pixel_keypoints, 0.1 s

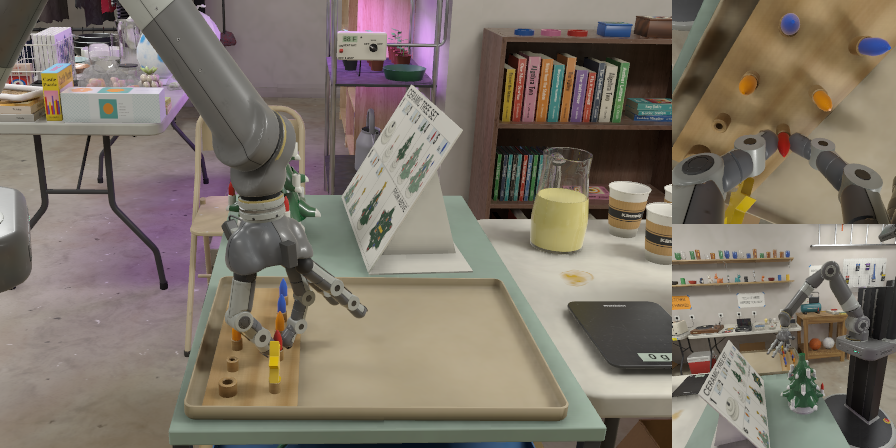R -82 155 1024, 8 95 31, 81 -25 54, 8, tips 0 -17 176, 30 121 160, 0 14 178, -30 121 160. Base. Camera 555, 2 -93 -36

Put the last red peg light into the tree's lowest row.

R431535497435660499446653495t500508497i500492506m500489496r500492506 B500500500
